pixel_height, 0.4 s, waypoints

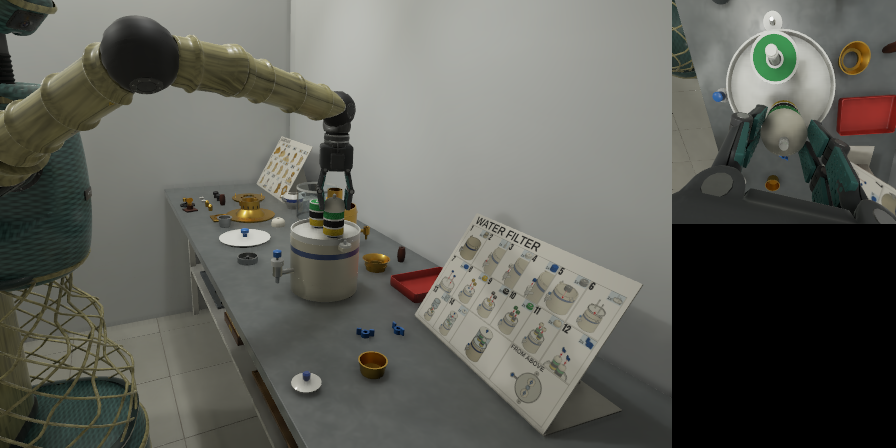R 7 291 1094, 0 100 0, 100 0 9, 54. Base. Camera 557, 1 31 95, 100 -4 0

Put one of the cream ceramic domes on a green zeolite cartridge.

R333201265500499500512
